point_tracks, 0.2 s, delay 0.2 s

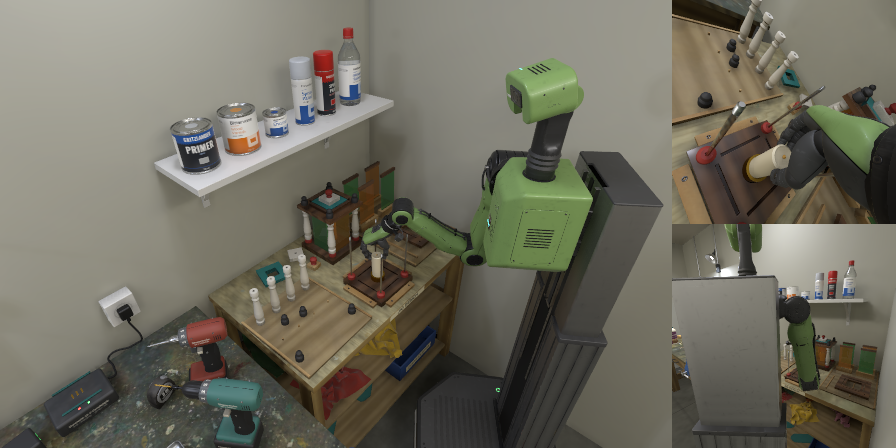R 142 110 1441, 19 73 65, -95 -3 31, 32, tips 15 22 124, 24 70 125, 7 69 125, -10 38 59. Base. Camera 1067, -5 -81 -58
0: (371.1, 229.7, 1.363)
1: (383.1, 254.9, 1.433)
2: (368.3, 254.1, 1.449)
3: (0.015, 0.022, 0.124)
4: (0.024, 0.070, 0.125)
5: (0.007, 0.069, 0.125)
6: (-0.010, 0.038, 0.059)
base: (0.000, 0.000, 0.000)

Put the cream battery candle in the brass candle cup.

0: (372.2, 227.9, 1.373)
1: (381.5, 254.8, 1.439)
2: (371.1, 253.4, 1.453)
3: (0.016, 0.037, 0.120)
4: (0.023, 0.062, 0.123)
5: (0.006, 0.061, 0.122)
6: (-0.010, 0.038, 0.060)
